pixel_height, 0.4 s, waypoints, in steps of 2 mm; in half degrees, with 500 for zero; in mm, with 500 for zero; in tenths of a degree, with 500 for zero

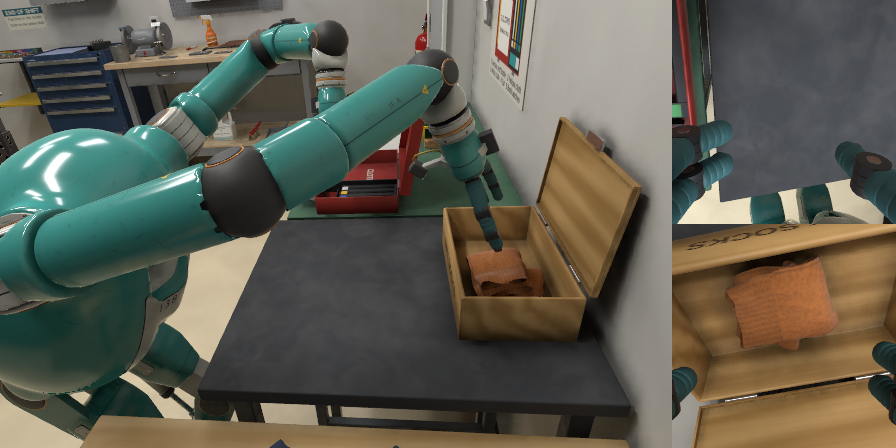R 210 349 597, 41 91 -3, 22 -7 97, 112, tips 0 -66 146, 12 64 147, -12 63 147. L -31 340 837, -3 95 -30, -12 -30 -95, 65, tips 0 42 145, 12 -41 147, -12 -41 146. Base. Camera 1343, -4 50 87, 100 9 0

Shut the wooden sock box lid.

R500205508520524486475t500511500i500484500m500482500 L335163501500500500501t500500500i500500500m500500500 B500500500
